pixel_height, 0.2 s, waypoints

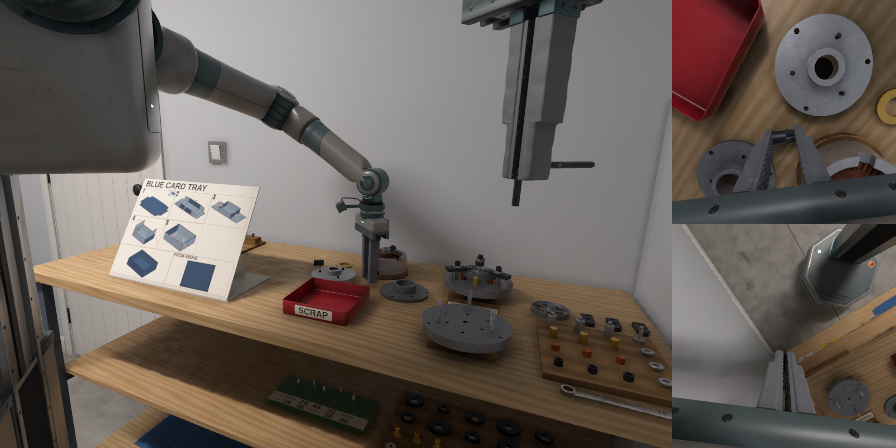R 155 19 318, 0 100 0, -42 0 91, 4. L 96 366 1006, 0 100 -1, -30 1 95, 30. Base. Camera 390, 0 21 98, 100 -1 0

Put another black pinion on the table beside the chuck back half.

R525164371500500500496 L368277017500500500470 B500500500
